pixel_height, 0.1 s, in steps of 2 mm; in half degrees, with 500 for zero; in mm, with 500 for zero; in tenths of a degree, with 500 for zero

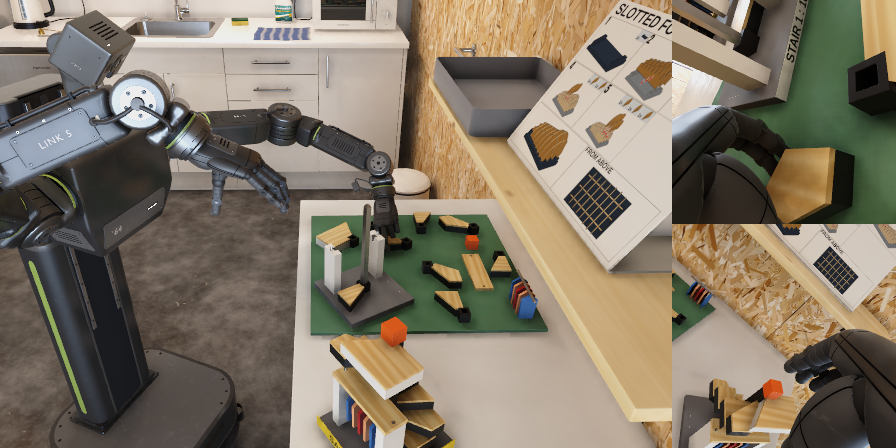R -120 381 661, 14 99 1, 99 -14 4, 81, tips 13 -10 103, 18 89 104, 3 90 105, -11 90 102, -24 88 86. L 143 784 1174, 26 96 -4, 16 0 99, 51, tips 12 -8 105, 19 -74 106, 5 -68 105, -8 -34 55, -18 -33 50. Base. Camera 1561, 1 53 85, 100 -1 0

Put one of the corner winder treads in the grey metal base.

R249204590 L385240388500500500493t500496500i500503500m500505500r500500500l500500500
